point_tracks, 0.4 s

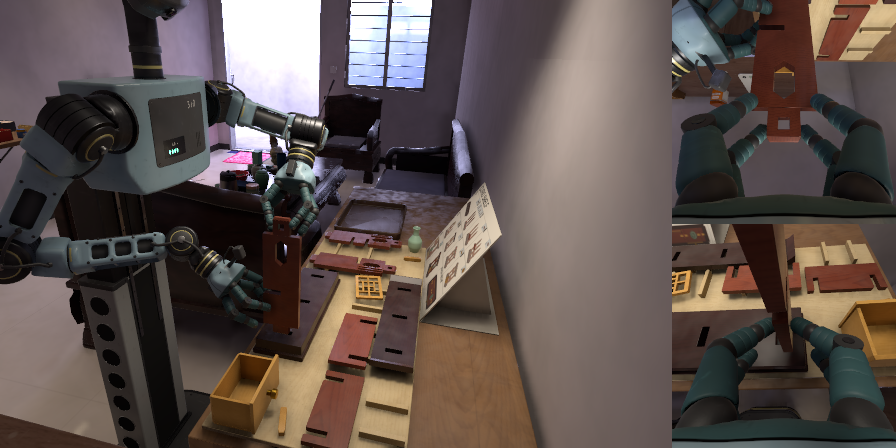R -158 181 893, 78 62 7, -25 41 -88, 12, tips 19 -14 131, 19 14 131, -19 38 131, -19 -38 131. L -105 1 833, -19 93 -32, 97 12 -21, 50, tips 19 33 131, 19 -33 131, -19 -24 131, -19 23 131. Base. Camera 628, 3 -92 -39
0: (218.8, 271.9, 0.885)
1: (265.5, 301.5, 0.907)
2: (259.6, 310.0, 0.879)
3: (0.019, -0.014, 0.131)
4: (0.019, 0.014, 0.131)
5: (-0.019, 0.038, 0.131)
6: (-0.019, -0.038, 0.131)
10: (296.7, 171.1, 0.871)
11: (300.0, 225.5, 0.825)
12: (267.6, 221.1, 0.840)
13: (0.019, 0.033, 0.131)
14: (0.019, -0.033, 0.131)
15: (-0.019, -0.024, 0.131)
16: (-0.019, 0.023, 0.131)
base: (0.000, 0.000, 0.000)

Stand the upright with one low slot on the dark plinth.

0: (220.2, 272.8, 0.892)
1: (267.3, 300.7, 0.916)
2: (261.7, 309.6, 0.890)
10: (296.0, 170.9, 0.865)
11: (300.1, 226.7, 0.825)
12: (267.6, 222.4, 0.841)
13: (0.019, 0.033, 0.130)
15: (-0.019, -0.008, 0.126)
16: (-0.019, 0.008, 0.126)
